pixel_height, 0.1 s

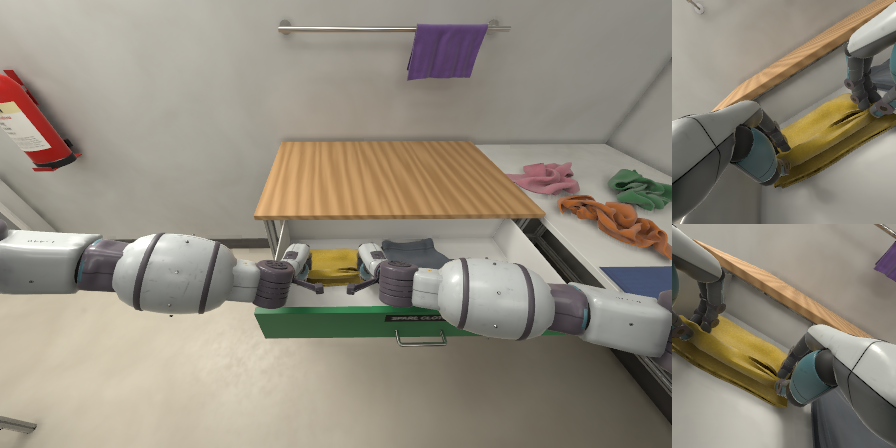R 86 623 468, -9 96 26, -6 -26 96, 1, tips 25 50 151, 29 73 154, 6 71 153. L -97 622 466, 7 96 25, -3 25 -97, 6, tips 18 -48 151, 30 -73 153, 6 -75 154. Base. Head 0 42. Camera 671, 0 67 74, 100 0 0

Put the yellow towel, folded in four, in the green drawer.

R363272048500500500532t496479502i501513500m500514501 L304272048500500500527t504518502i500488501m500490501 B500500500 E500499
